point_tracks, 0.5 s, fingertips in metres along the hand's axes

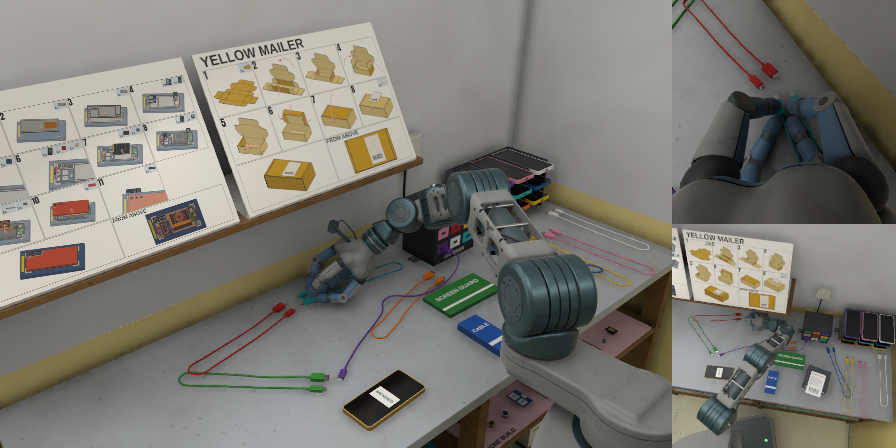R -43 150 1487, -74 64 20, 34 10 94, 17, tips 0 -19 157, 19 0 157, 0 17 156, -17 0 156. Base. Camera 854, -1 -88 -47
0: (355.7, 255.6, 1.463)
1: (313.0, 289.4, 1.470)
2: (319.0, 289.5, 1.504)
3 thumb: (0.000, -0.019, 0.157)
4 index: (0.019, 0.000, 0.157)
5 middle: (0.000, 0.017, 0.156)
6 ring: (-0.017, 0.000, 0.156)
base: (0.000, 0.000, 0.000)

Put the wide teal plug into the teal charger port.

0: (355.6, 257.4, 1.465)
1: (312.8, 291.2, 1.471)
2: (319.2, 291.3, 1.507)
3 thumb: (0.000, -0.031, 0.157)
4 index: (0.030, 0.000, 0.157)
5 middle: (0.001, 0.008, 0.156)
6 ring: (-0.009, -0.001, 0.156)
